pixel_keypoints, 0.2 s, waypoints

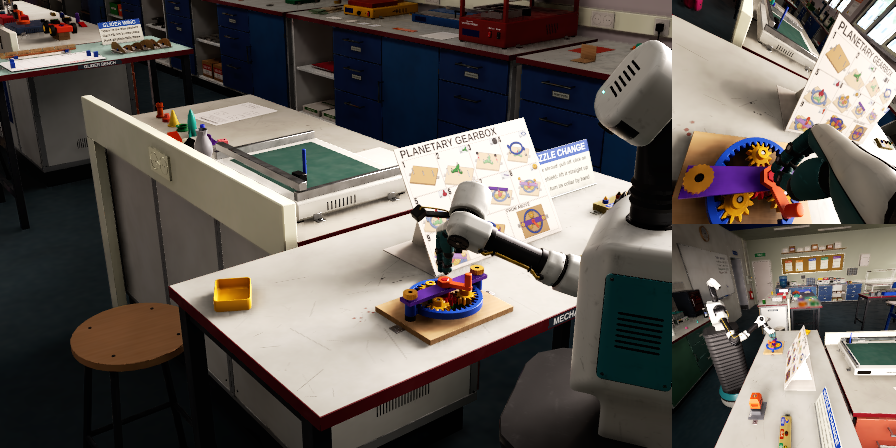R 240 95 1779, -1 92 40, -10 -40 91, 0, tips 15 43 124, 24 52 126, 6 51 125, -10 42 57, -22 41 53. Base. Camera 885, -3 -92 -38

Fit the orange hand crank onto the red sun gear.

R612474490611558483605539503t500473501i502526501m500525502r500500504l501499503 B500500500
